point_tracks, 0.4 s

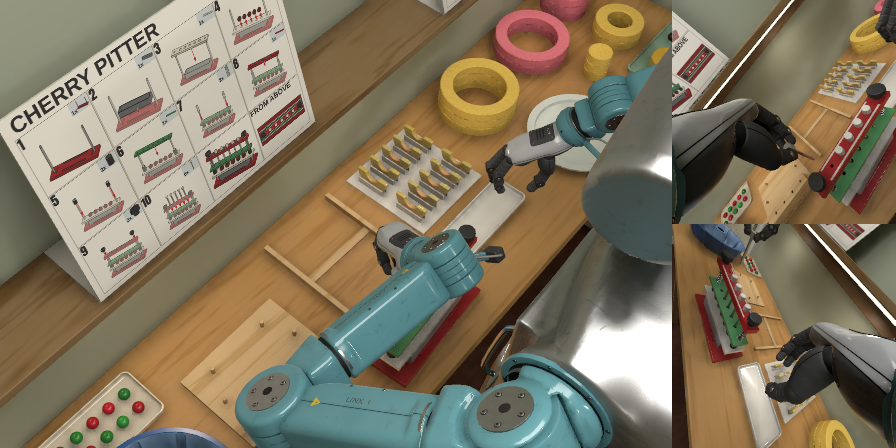R 307 -67 1494, -7 58 81, -100 -8 -3, 37, tips 15 21 124, 24 73 125, 7 73 125. L 92 71 1322, -4 53 85, 54 73 -43, 5, tips 15 -36 124, 24 -56 125, 6 -57 125. Base. Camera 1383, 0 -58 -82
0: (533.4, 137.3, 1.397)
1: (532.1, 185.0, 1.495)
2: (498.7, 182.3, 1.493)
3: (0.015, 0.021, 0.124)
4: (0.024, 0.073, 0.125)
5: (0.007, 0.073, 0.125)
10: (404.4, 228.4, 1.220)
11: (401.0, 276.3, 1.317)
12: (391.3, 263.7, 1.327)
13: (0.015, -0.036, 0.124)
14: (0.024, -0.056, 0.125)
15: (0.006, -0.057, 0.125)
base: (0.000, 0.000, 0.000)

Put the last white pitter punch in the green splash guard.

0: (533.5, 137.4, 1.397)
1: (531.9, 185.1, 1.495)
2: (498.8, 182.4, 1.493)
5: (0.006, 0.073, 0.125)
10: (423.0, 232.4, 1.224)
11: (417.3, 278.6, 1.322)
12: (409.7, 268.7, 1.330)
13: (0.016, -0.051, 0.118)
14: (0.022, -0.049, 0.122)
15: (0.006, -0.049, 0.122)
